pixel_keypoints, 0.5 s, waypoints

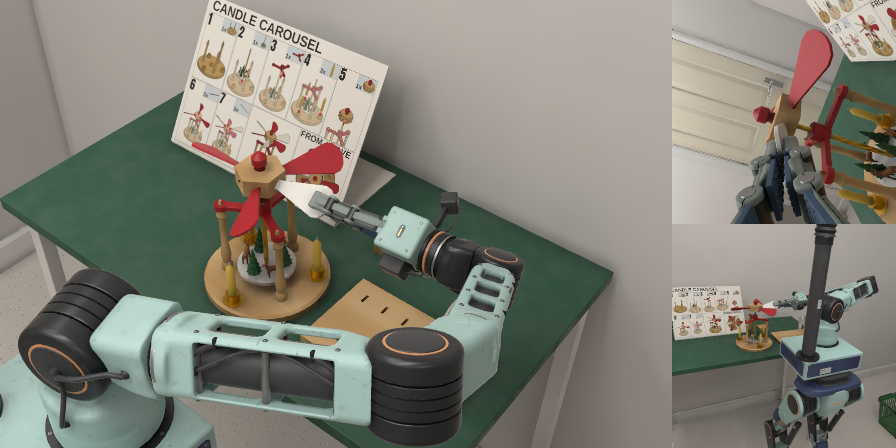R -16 -28 1282, -79 -35 50, 38 34 86, 3. Base. Camera 1061, 0 -75 -67

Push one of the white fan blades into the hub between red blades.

R554513501480460491494479511
